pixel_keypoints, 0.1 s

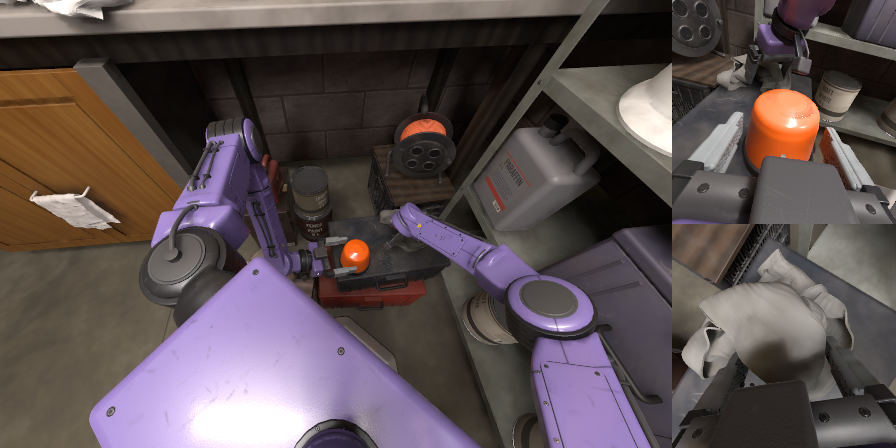R 257 28 806, 28 19 94, 78 53 -33, 94. L 37 97 711, 94 -8 33, 25 82 -51, 94. Camera 1098, 0 -53 -85

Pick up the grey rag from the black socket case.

R571502506556498505584523506 L480551509521567506511520506
